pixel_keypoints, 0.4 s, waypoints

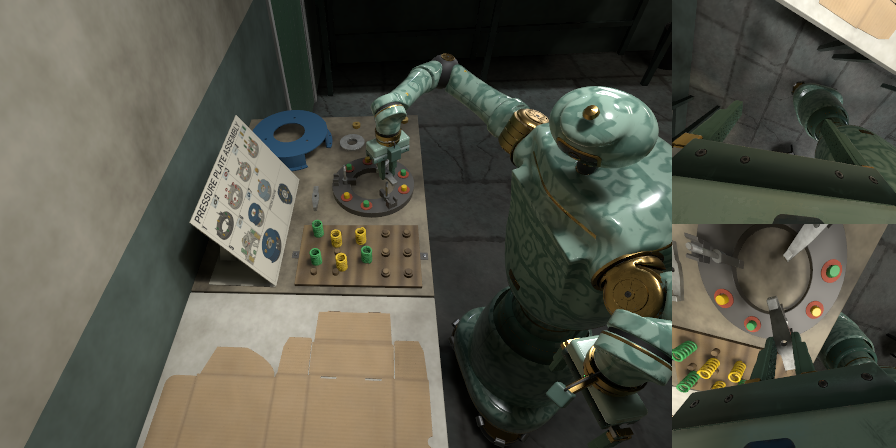R 148 -148 1185, 8 65 76, 90 -38 23, 22. L 381 283 648, 8 65 75, -14 -74 66, 110. Base. Camera 925, -8 -65 -75

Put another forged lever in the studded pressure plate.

R550381506546431507553428503 L769722500 B500500500
